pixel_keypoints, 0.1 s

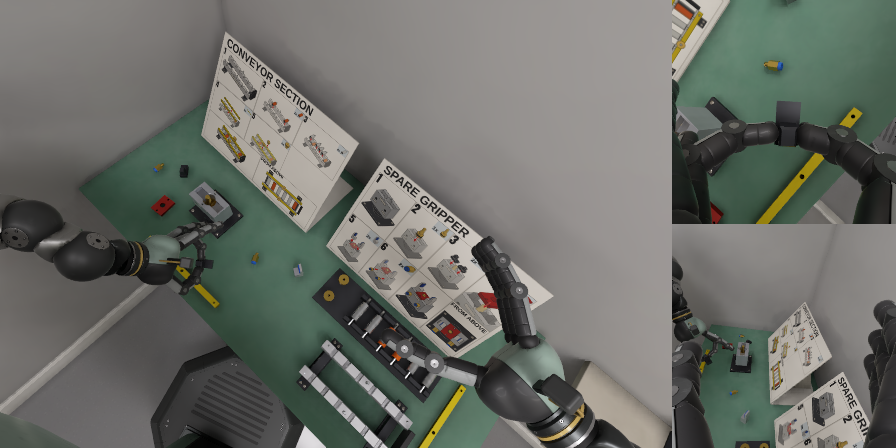R 121 84 405, -65 -70 28, 74 -67 4, 126, tips 0 -75 145, 23 74 147, 0 74 147, -23 74 147. L -281 81 746, 43 14 89, -14 99 -8, 11, tips 0 18 129, 23 -83 143, 0 -12 131, -23 -78 145. Base. Camera 888, 11 -37 -92

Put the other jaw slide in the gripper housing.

R687736501557671501650542501 L311497525358524521361511521t500492496i500500500m500510494r500500500 B500500500
